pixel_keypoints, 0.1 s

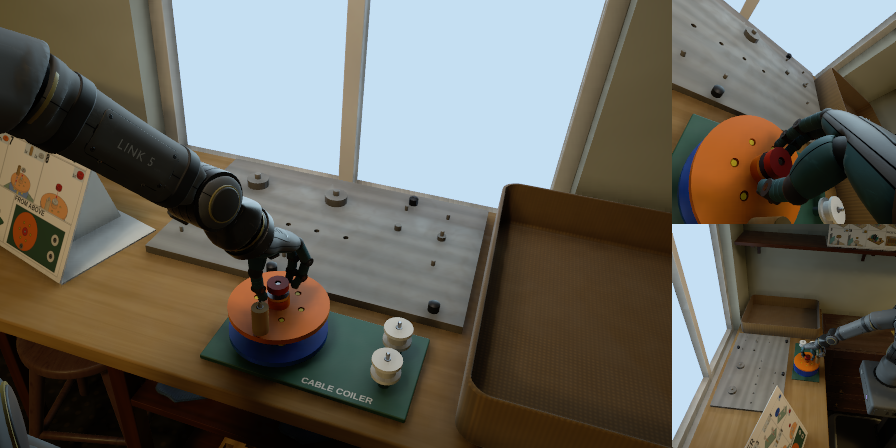R -78 83 777, -5 83 56, 73 -35 58, 36, tips 13 15 105, 20 64 106, 5 64 105. Base. Camera 613, 4 -82 -56

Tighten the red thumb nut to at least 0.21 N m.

R441478499428604499454576501t500499500i500499500m500500500
